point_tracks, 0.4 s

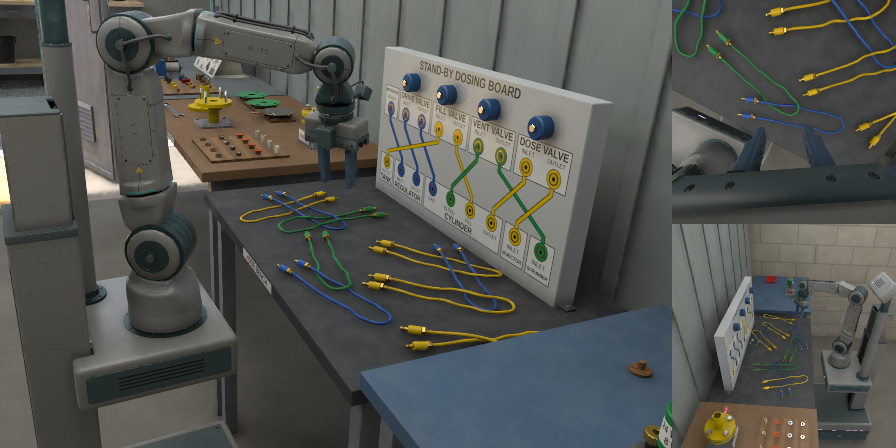R 4 -86 1228, 3 87 49, 85 24 -48, 44. Base. Camera 604, 4 -93 -37
0: (335.0, 116.8, 1.169)
1: (322.7, 173.9, 1.243)
2: (351.5, 180.8, 1.213)
base: (0.000, 0.000, 0.000)

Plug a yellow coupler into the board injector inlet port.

0: (346.1, 133.2, 1.170)
1: (334.4, 187.3, 1.246)
2: (358.8, 190.5, 1.236)
